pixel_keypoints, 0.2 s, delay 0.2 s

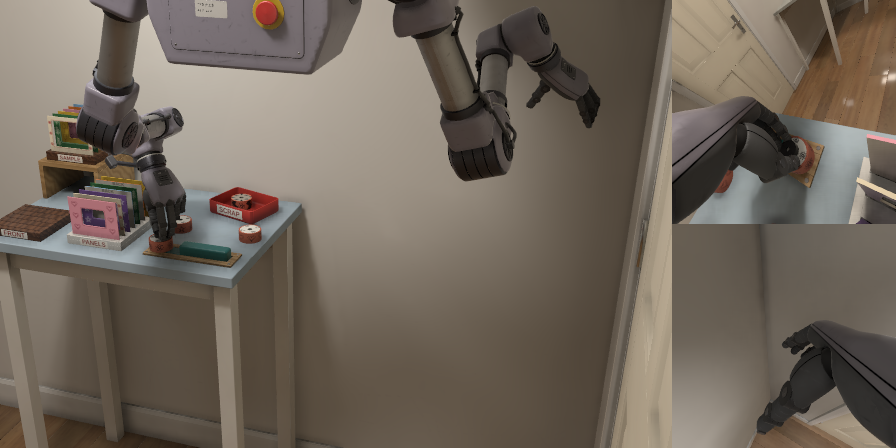R 461 -239 1735, -1 61 80, 98 17 -11, 96, tips 15 -12 123, 26 105 124, 5 106 125, -16 106 122, -40 102 103. L -387 16 1871, -1 91 40, -56 -34 75, 18, tips 20 -29 124, 22 -66 125, 5 -58 125, -12 -43 56, -28 -40 51. Base. Camera 816, 1 -92 -40

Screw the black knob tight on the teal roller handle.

R735260500 L322435500321505501329516498t499503500i500498500m500497500r500499500l500501501 B500500500
